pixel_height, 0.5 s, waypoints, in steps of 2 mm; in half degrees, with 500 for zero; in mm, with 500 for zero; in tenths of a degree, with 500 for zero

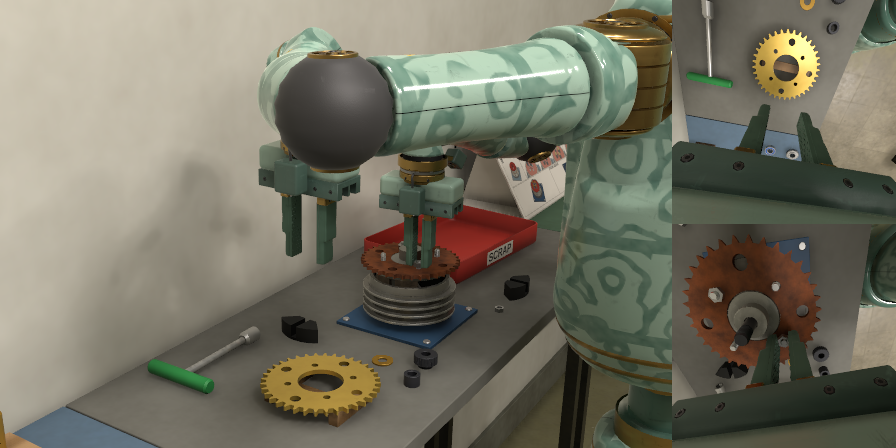R 122 446 1179, 0 100 0, 89 0 -46, 12. L -30 351 953, 0 100 0, 83 1 -56, 34. Base. Camera 1402, 0 32 95, 100 0 0

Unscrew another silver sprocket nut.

R418257477500500500515 L308248526 B500500500
